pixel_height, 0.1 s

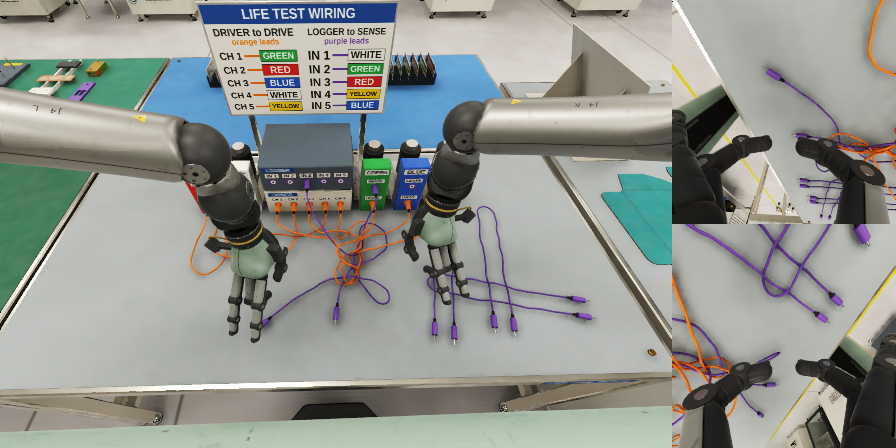R 181 577 318, -9 95 -30, 46 -22 -86, 23, tips 0 -21 129, 23 102 129, 0 20 130, -23 101 131. L -122 553 255, 15 97 -17, 34 11 94, 24, tips 0 21 129, 23 -102 129, 0 -20 131, -23 -103 129. Base. Head -2 53. Camera 694, 0 80 60, 100 0 0

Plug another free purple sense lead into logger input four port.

R432271110502476501501t500500500i500499501m500500500r500502498 L281286141500533500499t500500500i500500500m500499500r500500500 B500500500
